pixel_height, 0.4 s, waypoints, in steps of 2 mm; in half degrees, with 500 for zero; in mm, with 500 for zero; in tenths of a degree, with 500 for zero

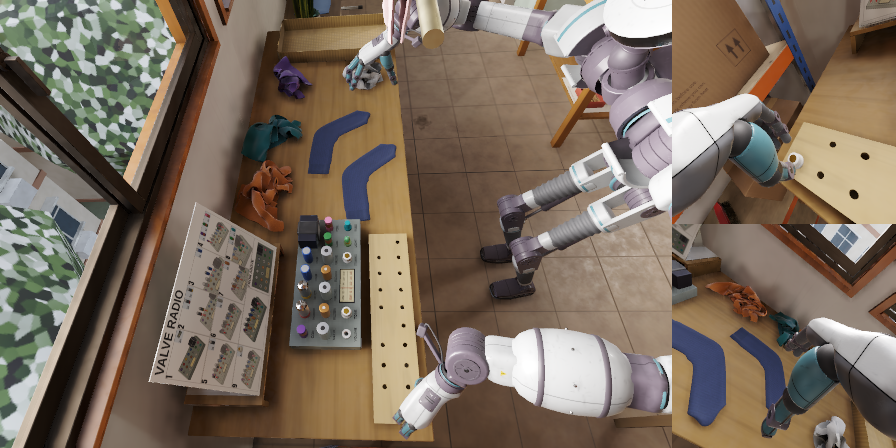R 66 815 1033, 0 100 0, -100 0 -4, 119, tips 21 -14 152, 30 130 154, 6 130 155. L 115 988 63, -1 100 0, 63 1 78, 34, tips 22 -31 153, 34 -85 155, 9 -86 154. Base. Camera 1867, -6 86 51, 100 7 0

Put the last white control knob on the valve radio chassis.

R372082526500500500500i500500500m500500500 L412407429500500500499t500499500i500501500m500501500 B500500500
